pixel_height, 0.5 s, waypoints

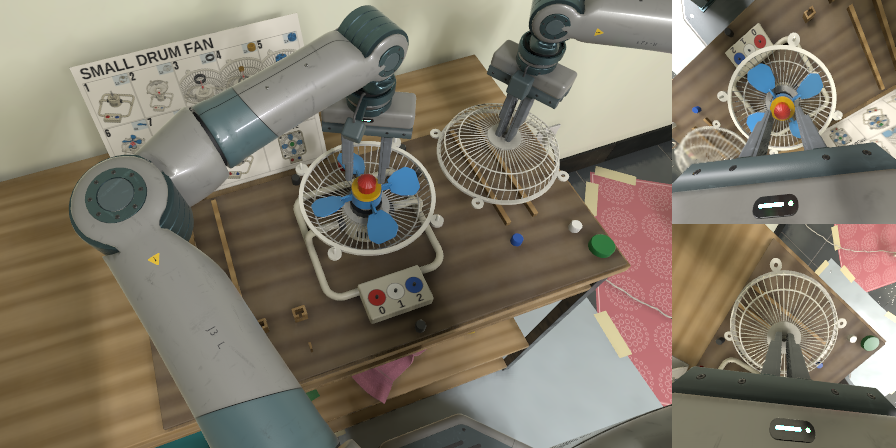R 308 712 627, -1 100 0, 75 1 -66, 9. L 33 656 492, 0 100 0, -99 0 13, 42. Base. Camera 849, -2 86 51, 100 2 0

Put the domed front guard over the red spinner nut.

R509090252500500500491 L289179195500480500500 B500500500
